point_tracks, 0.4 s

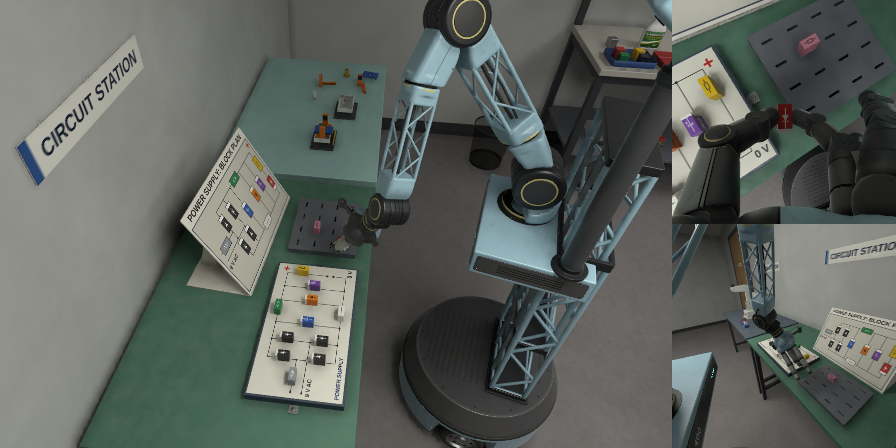R 22 50 1429, -40 32 86, 66 -56 51, 11, tips 0 -17 175, 30 97 176, 0 17 178, -30 102 174. Camera 1127, 2 -72 -70
0: (360.0, 227.5, 1.326)
1: (338.9, 242.5, 1.421)
2: (345.5, 236.7, 1.437)
3: (0.000, -0.017, 0.175)
4: (0.030, 0.097, 0.176)
5: (0.000, 0.017, 0.178)
6: (-0.030, 0.102, 0.174)

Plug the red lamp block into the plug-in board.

0: (367.7, 233.4, 1.313)
1: (343.8, 251.9, 1.397)
2: (346.3, 247.1, 1.410)
3: (0.000, 0.012, 0.159)
5: (0.000, -0.028, 0.149)
6: (-0.030, 0.108, 0.169)
